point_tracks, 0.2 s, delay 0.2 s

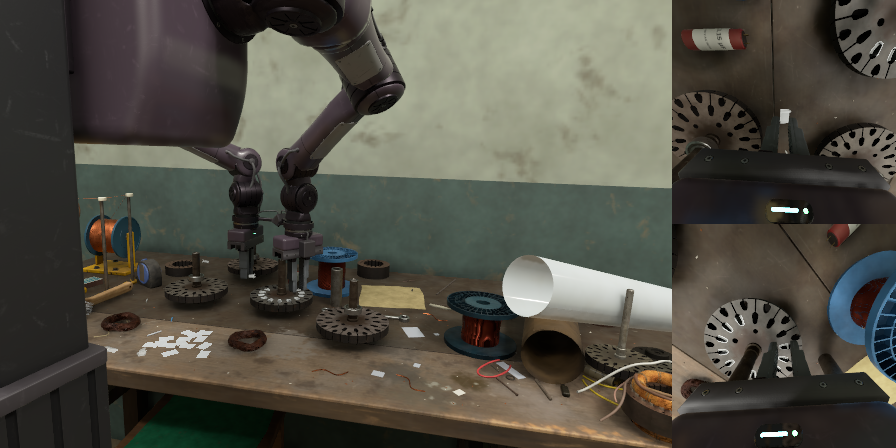R -89 144 987, -3 99 17, 76 -9 64, 17. L -233 127 1100, -2 99 17, -27 16 -95, 12. Base. Camera 1123, 3 -98 -17
0: (297.6, 234.1, 0.967)
1: (290.1, 285.9, 0.975)
2: (303.2, 283.0, 0.999)
10: (245.2, 226.6, 1.080)
11: (242.8, 273.5, 1.085)
12: (248.6, 270.2, 1.116)
base: (0.000, 0.000, 0.000)

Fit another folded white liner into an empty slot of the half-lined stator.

0: (298.8, 226.2, 0.966)
1: (290.3, 278.3, 0.972)
2: (305.5, 275.2, 1.000)
10: (242.6, 221.4, 1.067)
11: (241.8, 269.1, 1.070)
12: (248.2, 266.2, 1.099)
